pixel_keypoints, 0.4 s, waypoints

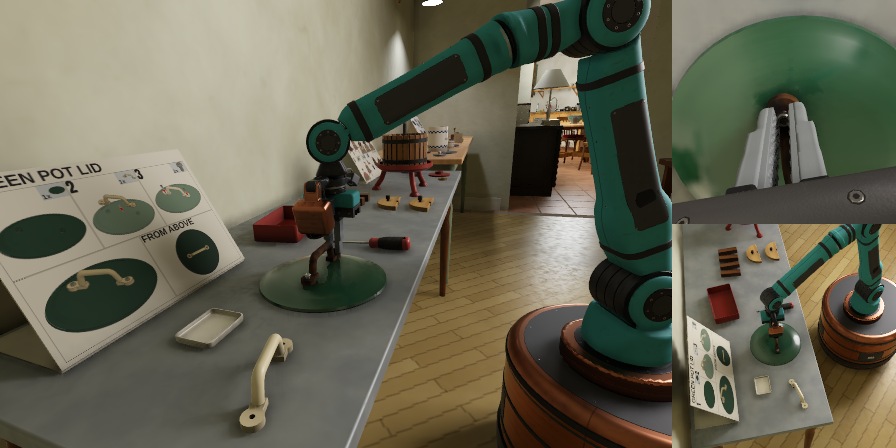R -4 48 781, 6 96 29, 93 6 -37, 10. Camera 319, -5 -96 -28

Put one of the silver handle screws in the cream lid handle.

R493428486492510484501512489
